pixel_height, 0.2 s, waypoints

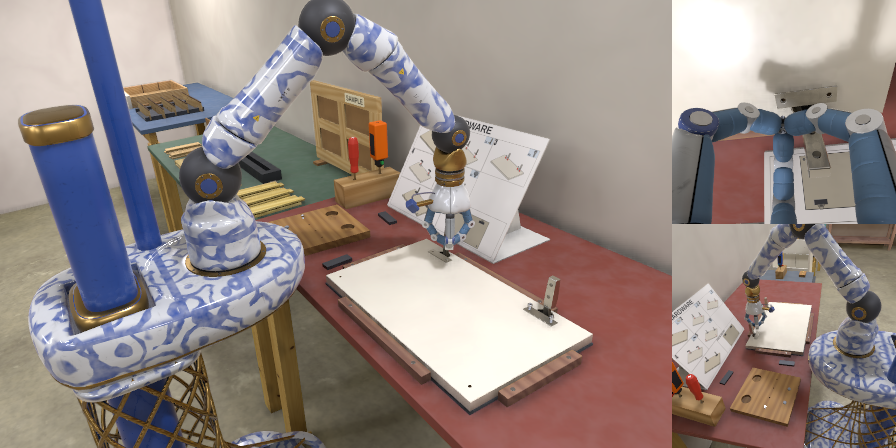R 206 549 996, 0 100 0, 14 0 99, 5, tips 0 -11 132, 8 5 132, -10 5 132. Base. Camera 610, -3 43 90, 100 8 0

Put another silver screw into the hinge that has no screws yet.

R447246058501500499496t500501499i498499499m503499498 B499500500
